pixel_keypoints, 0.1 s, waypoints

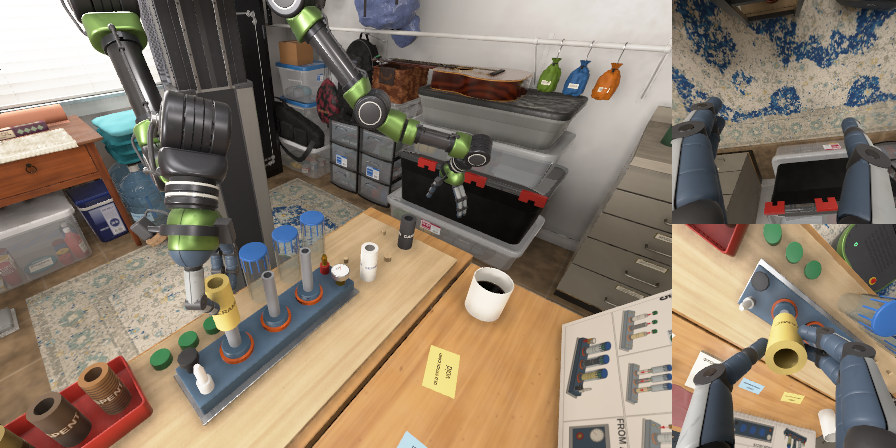R -175 103 455, 1 81 59, 4 -59 81, 29, tips 0 -23 145, 12 23 146, -12 23 146. L 393 -76 1108, 1 81 59, -55 -49 68, 126, tips 0 75 145, 12 -74 147, -12 -74 147. Base. Camera 1383, -1 -81 -59

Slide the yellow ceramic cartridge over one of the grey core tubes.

R369544565385643571392617540t500508498i500492498m500493498 L614422500592454500624481500 B500500500
